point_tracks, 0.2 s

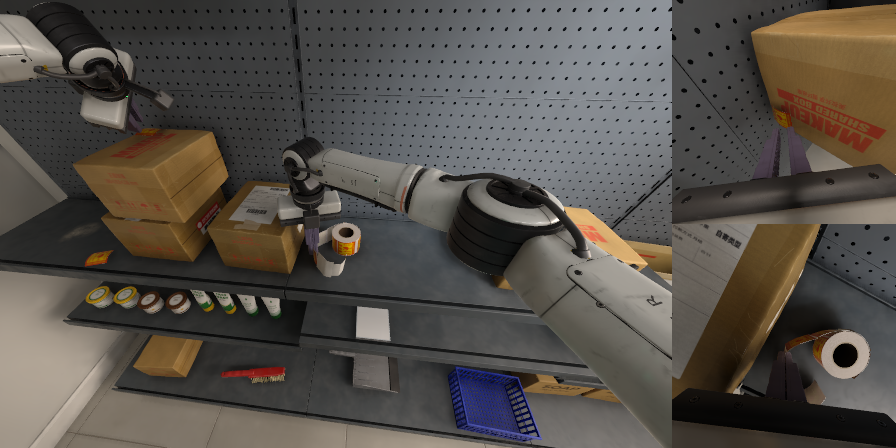R -60 63 584, -2 69 72, 98 -14 16, 0. L -465 -235 516, -49 0 87, -10 99 -6, 14. Base. Head 5 41. Camera 1370, 0 -75 -66
0: (309.0, 214.1, 0.497)
1: (308.2, 247.8, 0.582)
2: (315.9, 246.6, 0.585)
10: (114.2, 95.3, 0.412)
11: (132.2, 128.4, 0.515)
12: (134.4, 114.2, 0.517)
base: (0.000, 0.000, 0.000)
head: (0.080, 0.719)

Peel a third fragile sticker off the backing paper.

0: (309.0, 214.2, 0.497)
1: (308.2, 247.9, 0.582)
2: (315.9, 246.7, 0.585)
10: (110.7, 84.4, 0.404)
11: (129.7, 120.3, 0.508)
12: (132.0, 105.9, 0.510)
head: (0.079, 0.718)
